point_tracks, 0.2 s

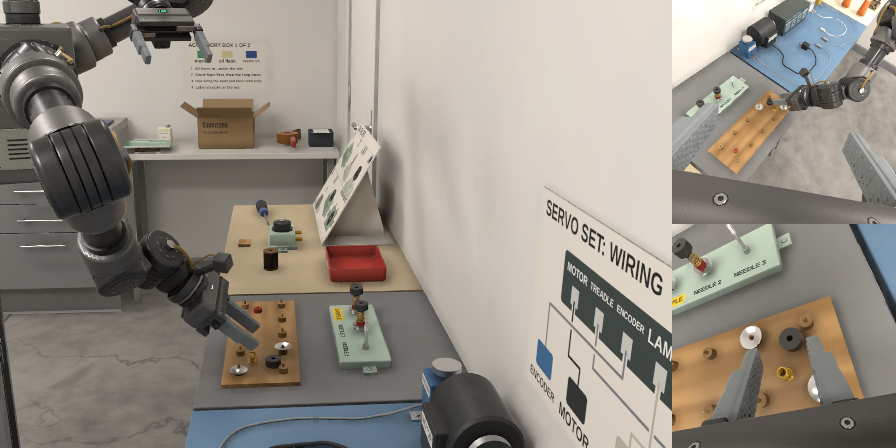R -143 184 1201, 70 61 37, 6 46 -89, 40. L -302 -322 1367, 42 75 -50, -85 14 -51, 110. Camera 1389, 1 -96 -28
0: (194.9, 291.4, 1.157)
1: (250.6, 322.4, 1.228)
2: (249.2, 343.5, 1.175)
10: (158.0, 16.4, 1.427)
11: (143.3, 55.3, 1.334)
12: (208.8, 54.0, 1.400)

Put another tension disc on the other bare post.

0: (178.8, 306.6, 1.148)
1: (236.2, 336.3, 1.219)
2: (240.0, 352.3, 1.164)
10: (158.0, 16.4, 1.428)
11: (143.3, 55.3, 1.334)
12: (208.8, 54.0, 1.400)
